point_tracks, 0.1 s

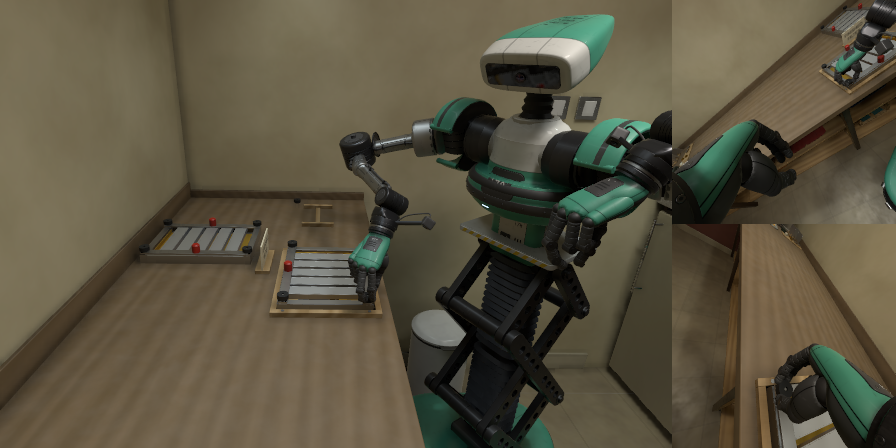R 83 162 992, -2 93 37, -53 30 -79, 15, tips 10 32 123, 24 57 124, 8 68 126, -10 43 56, -22 42 51. L 358 52 658, -1 92 39, 100 0 5, 16, tips 15 -31 125, 23 -61 126, 7 -62 126, -10 -40 66, -21 -39 59. Base. Camera 573, 3 -93 -38
0: (374.0, 245.9, 0.948)
1: (374.5, 290.1, 1.006)
2: (367.5, 296.5, 0.979)
3: (0.010, 0.032, 0.123)
4: (0.024, 0.057, 0.124)
5: (0.008, 0.068, 0.126)
6: (-0.010, 0.043, 0.056)
7: (-0.022, 0.042, 0.051)
10: (587.8, 181.9, 0.611)
11: (580.2, 257.1, 0.659)
12: (557.5, 257.3, 0.657)
13: (0.015, -0.031, 0.125)
14: (0.023, -0.061, 0.126)
15: (0.007, -0.062, 0.126)
16: (-0.010, -0.040, 0.066)
17: (-0.021, -0.039, 0.059)
base: (0.000, 0.000, 0.000)

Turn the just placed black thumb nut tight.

0: (374.1, 245.8, 0.948)
1: (373.2, 291.4, 1.000)
2: (368.7, 295.0, 0.984)
3: (0.023, 0.057, 0.114)
4: (0.022, 0.050, 0.121)
5: (0.005, 0.045, 0.117)
6: (-0.010, 0.044, 0.055)
7: (-0.021, 0.041, 0.051)
10: (587.8, 181.8, 0.612)
11: (580.2, 257.0, 0.659)
12: (557.5, 257.2, 0.657)
17: (-0.021, -0.039, 0.058)
